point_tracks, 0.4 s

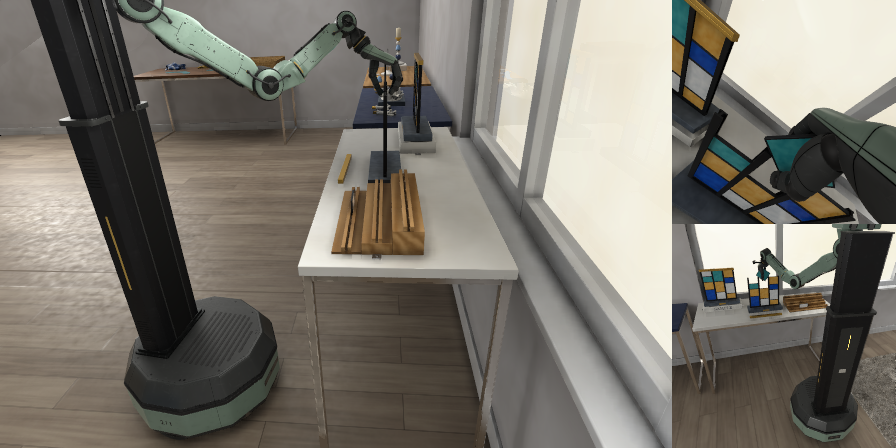R 180 -482 1506, 12 90 42, 99 -8 -13, 20, tips 21 35 148, 27 74 149, 5 74 148, -16 74 145. Base. Camera 1381, -5 -89 -46
0: (382.5, 53.4, 1.455)
1: (379.5, 89.7, 1.509)
2: (390.5, 88.4, 1.504)
3: (0.021, 0.035, 0.148)
4: (0.027, 0.074, 0.149)
5: (0.005, 0.074, 0.148)
6: (-0.016, 0.074, 0.145)
base: (0.000, 0.000, 0.000)

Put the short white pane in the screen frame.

0: (382.6, 46.5, 1.444)
1: (379.6, 83.3, 1.498)
2: (390.8, 81.9, 1.493)
3: (0.020, 0.036, 0.149)
4: (0.027, 0.075, 0.150)
5: (0.005, 0.075, 0.149)
6: (-0.016, 0.076, 0.145)
